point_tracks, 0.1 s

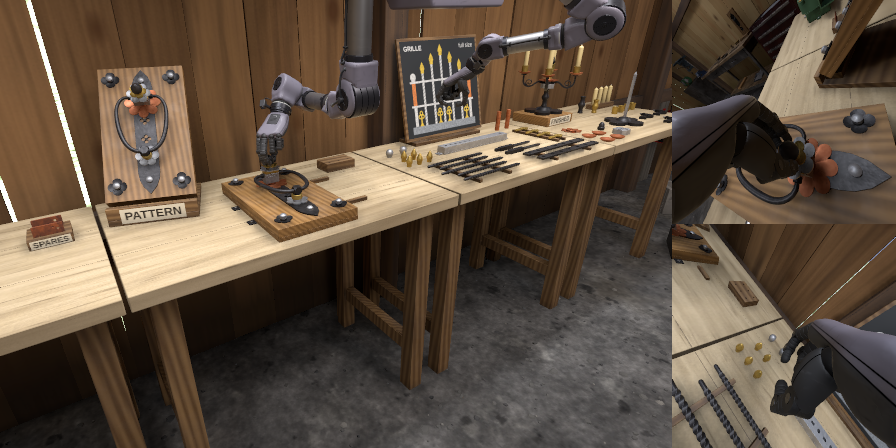R 406 -409 1510, 2 90 43, -84 -22 50, 14, tips 16 26 108, 23 66 110, 5 43 74, -11 40 66, -27 38 59. L -202 -196 1309, 1 92 40, 38 -38 85, 24, tips 14 -25 125, 22 -65 125, 5 -63 125, -11 -40 66, -27 -38 59. Base. Camera 1323, -3 -90 -43
0: (454.3, 69.8, 1.459)
1: (455.7, 106.4, 1.502)
2: (446.3, 105.6, 1.519)
3: (0.016, 0.026, 0.108)
4: (0.023, 0.066, 0.110)
5: (0.005, 0.043, 0.074)
6: (-0.011, 0.040, 0.066)
7: (-0.027, 0.038, 0.059)
10: (265.3, 118.3, 1.261)
11: (272.0, 156.7, 1.327)
12: (264.7, 160.3, 1.290)
13: (0.014, -0.025, 0.125)
14: (0.022, -0.065, 0.125)
15: (0.005, -0.063, 0.125)
16: (-0.011, -0.040, 0.066)
17: (-0.027, -0.038, 0.059)
base: (0.000, 0.000, 0.000)

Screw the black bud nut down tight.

0: (454.2, 69.8, 1.459)
1: (455.6, 106.4, 1.502)
2: (446.3, 105.6, 1.519)
6: (-0.012, 0.040, 0.066)
10: (264.9, 118.4, 1.260)
11: (271.6, 156.8, 1.326)
12: (264.5, 160.2, 1.291)
13: (0.015, -0.027, 0.125)
14: (0.022, -0.067, 0.125)
15: (0.005, -0.058, 0.125)
